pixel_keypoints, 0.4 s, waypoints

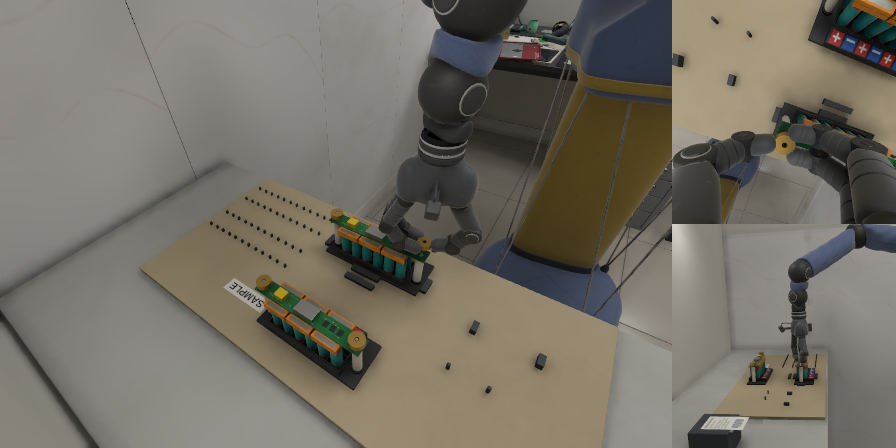R 149 38 567, 6 73 68, -94 -19 28, 12, tips 0 -20 159, 15 14 160, -15 14 160. Base. Camera 529, -5 -74 -67

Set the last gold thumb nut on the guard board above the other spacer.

R596452503591538505579534499t500505496i500496498m500495497 B500500500
